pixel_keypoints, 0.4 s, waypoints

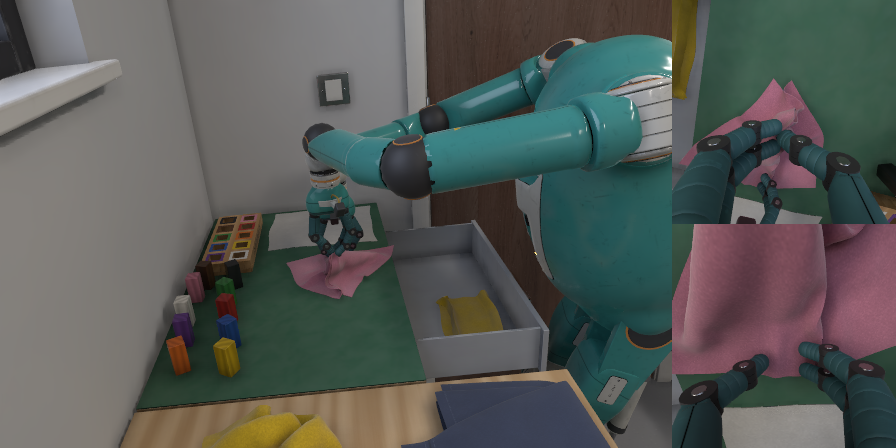R 9 63 1318, 9 90 42, -100 8 3, 29, tips 0 -23 145, 12 22 147, -12 22 147. L -8 53 1149, 9 91 41, -95 20 -24, 0, tips 0 2 144, 12 -10 144, -12 -10 146. Base. Camera 1415, -10 -91 -41

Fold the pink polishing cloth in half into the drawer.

R498472501510538501497539501t500504500i500495500m500495500 L490457500t500486493i500507498m500512495 B500500500
